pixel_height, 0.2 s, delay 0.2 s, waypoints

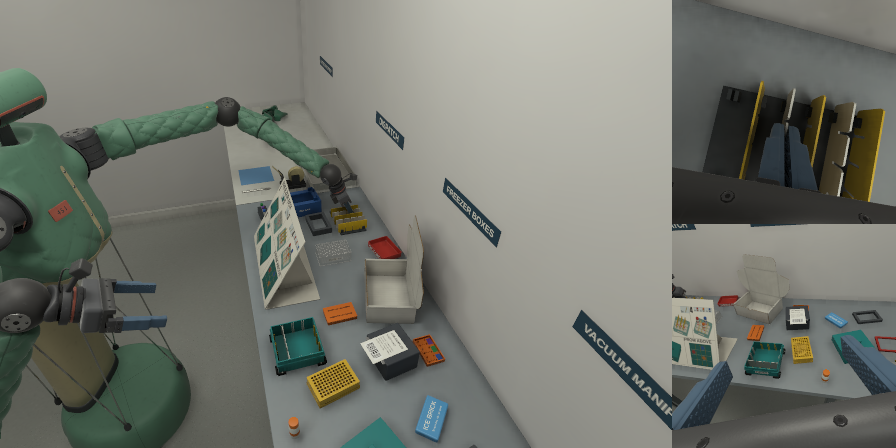R -356 585 545, 80 43 41, 51 -13 -85, 110. L 59 994 1478, 40 91 11, 28 0 -96, 3. Base. Camera 1042, 0 59 81, 100 0 0

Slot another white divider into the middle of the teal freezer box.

R153303456500500500500 L349207056500500500497 B500499500
